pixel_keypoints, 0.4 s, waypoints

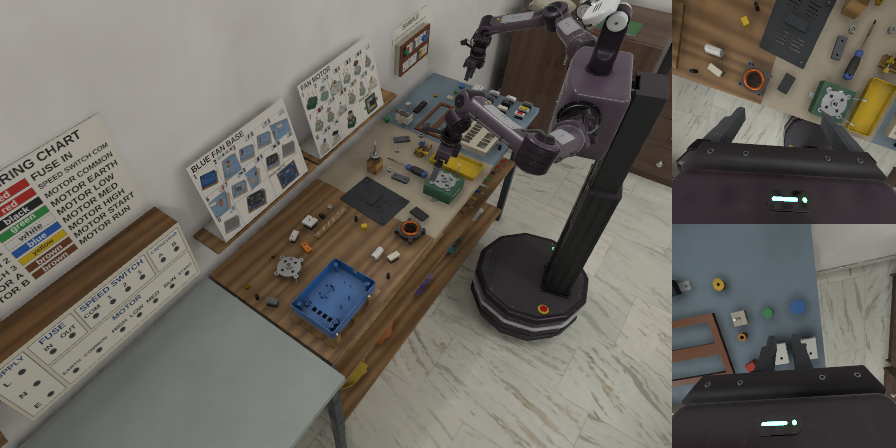R 645 -715 2347, -7 55 83, 69 -57 44, 22. L 354 -200 1674, -13 59 80, 39 -71 58, 110. Base. Camera 1440, -6 -65 -76

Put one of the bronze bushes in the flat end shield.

R626263488620299485624293486 L611377500605396500595432500 B500500500
